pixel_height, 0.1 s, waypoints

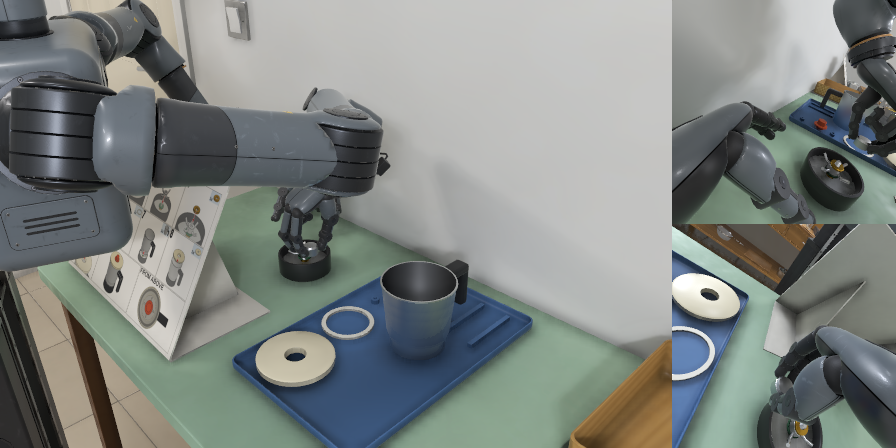R -62 532 961, 0 100 -1, -89 -1 -45, 19, tips 17 30 123, 25 66 124, 6 67 124, -14 43 56. L -84 551 1133, 2 55 -83, -100 9 4, 96, tips 17 13 122, 29 -106 123, 6 -107 125, -13 -40 67. Base. Camera 618, -2 45 89, 100 4 0

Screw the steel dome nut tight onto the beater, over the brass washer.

R304232084500480499486t501508498i500497499m500496499r500500500 L304211068499500499500t500500500i500500500m500500500r500500500 B500500500
